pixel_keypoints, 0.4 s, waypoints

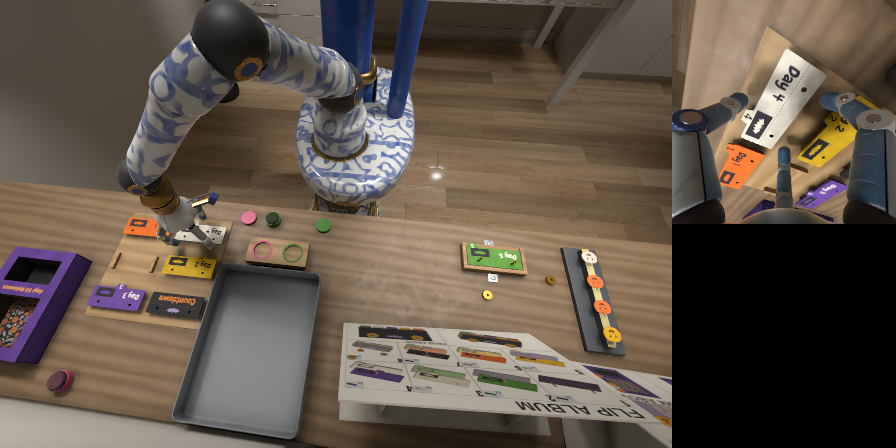R -367 27 804, 2 47 88, -11 88 -46, 90, tips 0 -53 147, 46 27 146, -46 27 147. Base. Camera 746, -2 -48 -88

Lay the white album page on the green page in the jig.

R341482515369492511356543516t500500500i502501500m500500500 B500500500
